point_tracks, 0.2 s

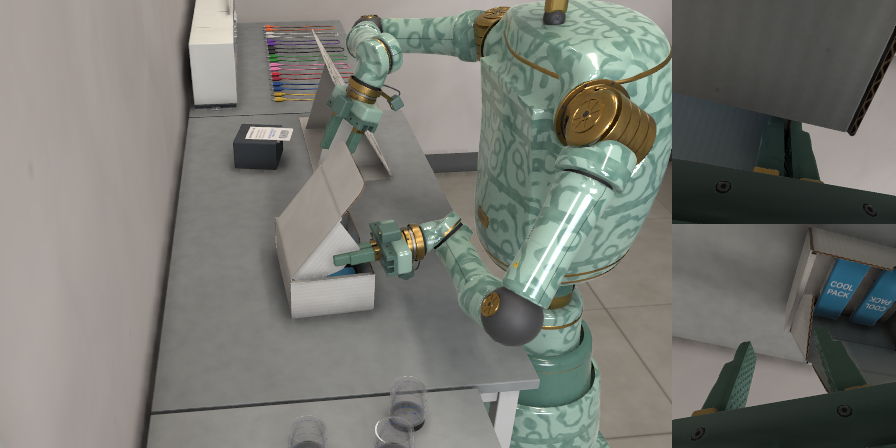R -2 -149 1500, -41 83 38, 56 55 -62, 54. L 6 61 1340, -97 19 -16, 24 54 -80, 3. Base. Camera 856, 1 -86 -51
0: (358.8, 96.6, 1.454)
1: (323.9, 140.8, 1.522)
2: (344.3, 158.7, 1.477)
10: (401.5, 243.9, 1.360)
11: (340.0, 260.4, 1.331)
12: (336.9, 253.2, 1.349)
base: (0.000, 0.000, 0.000)

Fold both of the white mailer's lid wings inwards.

0: (341.0, 82.2, 1.441)
1: (310.3, 130.6, 1.509)
2: (337.3, 146.0, 1.474)
10: (401.5, 244.0, 1.360)
11: (340.0, 261.2, 1.332)
12: (336.8, 253.5, 1.350)
